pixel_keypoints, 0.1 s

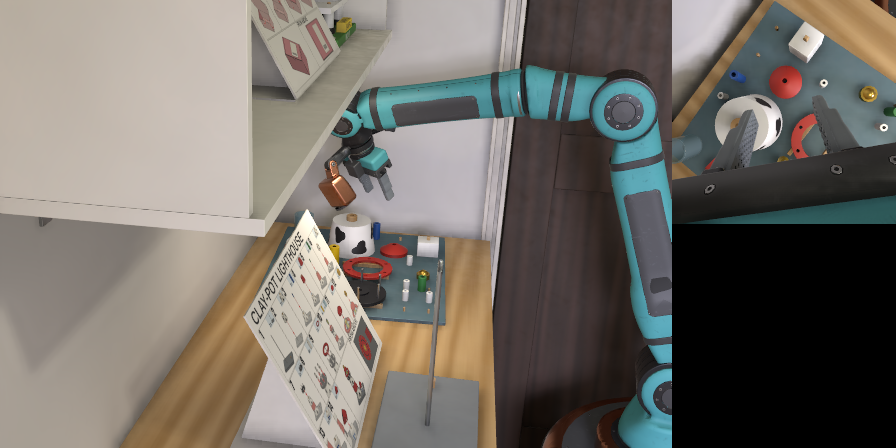R 96 -77 1863, 34 70 63, 66 29 -69, 56. Camera 1557, 3 -93 -37

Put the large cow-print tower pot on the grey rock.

R511393511513440514540450521
